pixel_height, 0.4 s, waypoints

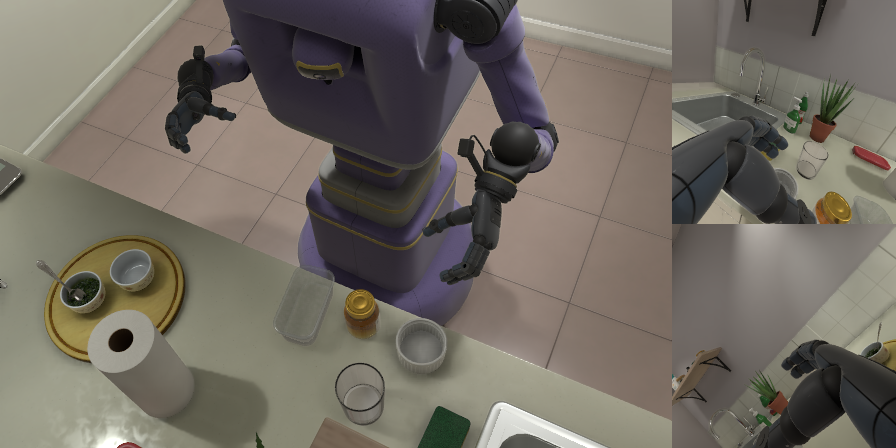R -312 803 775, 71 -9 -70, -70 -14 -70, 83, tips 17 -11 104, 26 92 107, 7 92 107. L 78 846 520, -80 56 -22, -27 0 96, 72, tips 17 4 106, 26 -84 107, 7 -84 107. Camera 1028, -8 82 57, 99 10 0

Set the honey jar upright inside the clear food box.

R205128225500500500500 L379280139516493450501t500500500i500500500m500500500
